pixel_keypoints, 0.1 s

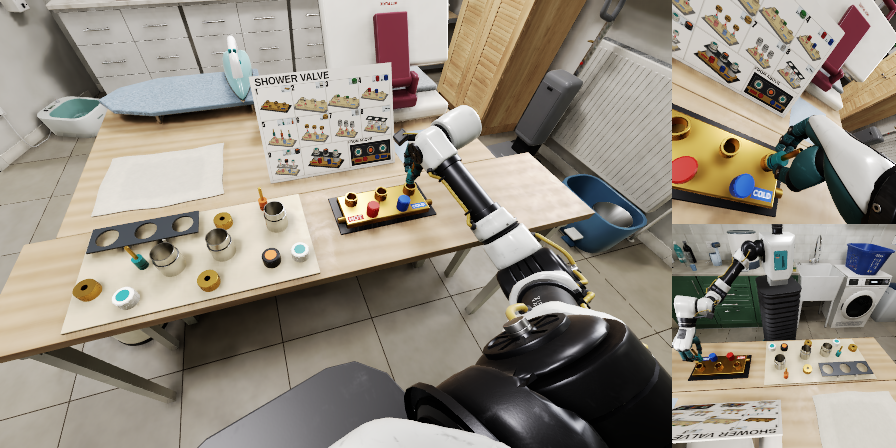R 205 -141 777, -2 63 77, -9 -77 63, 16, tips 14 32 124, 23 62 125, 6 64 125, -10 42 56, -22 42 51. Base. Camera 630, 2 -63 -78

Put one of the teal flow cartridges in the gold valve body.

R589365530579425533577417520t501515495i499492497m500492497r500500500l500500500 B500500500
